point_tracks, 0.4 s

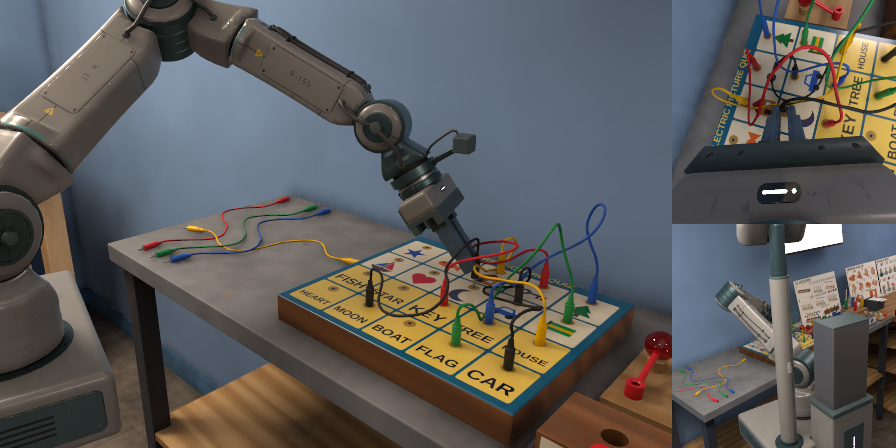R 186 52 804, 54 84 3, -44 31 -84, 10. Base. Camera 1222, 0 -94 -34
0: (422.2, 187.6, 0.800)
1: (470.6, 256.4, 0.817)
2: (465.5, 264.2, 0.792)
base: (0.000, 0.000, 0.000)

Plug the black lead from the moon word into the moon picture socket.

0: (422.0, 191.1, 0.802)
1: (470.0, 260.2, 0.817)
2: (465.5, 267.0, 0.795)
